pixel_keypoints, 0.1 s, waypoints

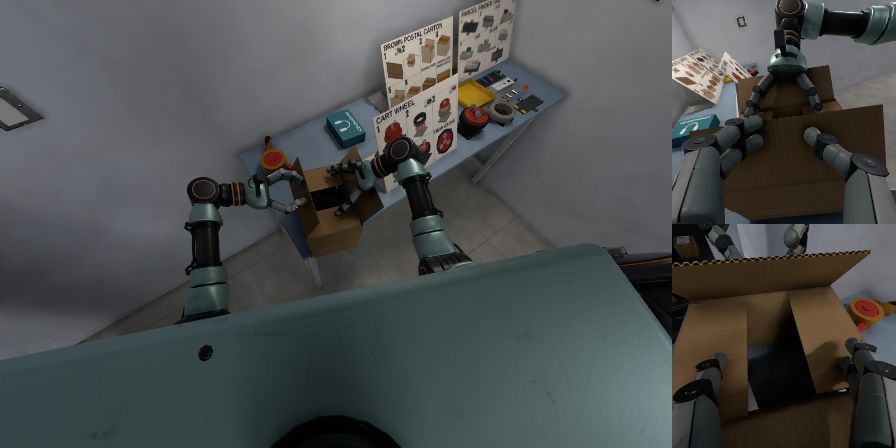R -1 -103 731, -76 33 56, -13 -92 36, 126, tips 0 -73 146, 12 74 146, -12 72 148. L -105 -95 664, 89 -12 43, 24 94 -24, 45, tips 0 31 145, 12 -32 147, -12 -31 147. Base. Camera 814, 0 -43 -90

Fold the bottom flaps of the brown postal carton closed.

R531426508502481508496424505t500499500i500500500m500496502 L433457540476467539472441535t500500500i500501500m500501500 B500500500
